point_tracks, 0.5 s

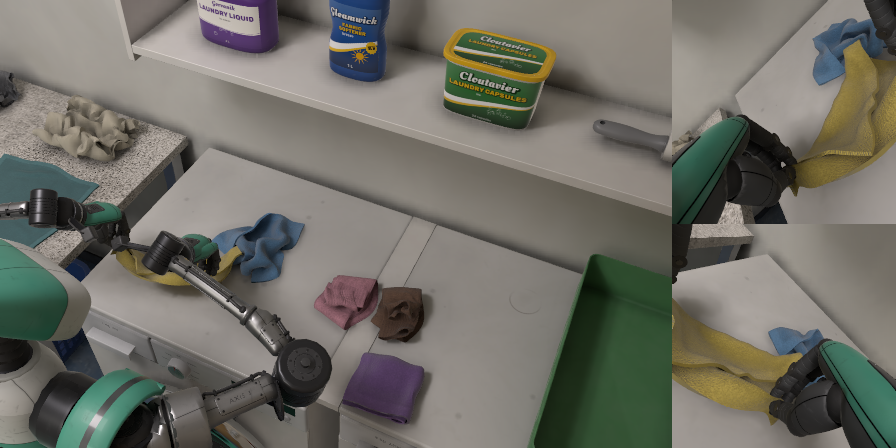R -298 102 1452, 0 66 75, 25 -73 64, 0, tips 16 37 124, 21 51 125, 5 50 126, -13 47 122, -28 49 109. L -480 45 1507, 2 67 74, -60 60 -53, 0, tips 18 -48 121, 23 -59 127, 4 -53 125, -12 -49 122, -27 -50 110. Base. Camera 2066, 0 -69 -72
0: (184.2, 234.6, 1.362)
1: (192.0, 275.2, 1.446)
2: (195.6, 267.9, 1.459)
3: (0.016, 0.037, 0.124)
4: (0.021, 0.051, 0.125)
5: (0.005, 0.050, 0.126)
6: (-0.013, 0.047, 0.122)
7: (-0.028, 0.049, 0.109)
10: (100.8, 205.6, 1.418)
11: (112.4, 246.2, 1.502)
12: (119.4, 240.6, 1.512)
13: (0.018, -0.048, 0.121)
14: (0.023, -0.059, 0.127)
15: (0.004, -0.053, 0.125)
16: (-0.012, -0.049, 0.122)
17: (-0.027, -0.050, 0.110)
base: (0.000, 0.000, 0.000)

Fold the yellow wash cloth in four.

0: (170.2, 212.3, 1.298)
1: (179.3, 256.5, 1.381)
2: (182.7, 248.9, 1.394)
3: (0.020, 0.075, 0.103)
4: (0.019, 0.031, 0.115)
5: (0.005, 0.037, 0.119)
10: (84.7, 182.1, 1.355)
11: (97.7, 225.7, 1.439)
12: (105.6, 220.3, 1.448)
13: (0.021, -0.075, 0.105)
14: (0.019, -0.034, 0.115)
15: (0.005, -0.044, 0.120)
16: (-0.012, -0.048, 0.122)
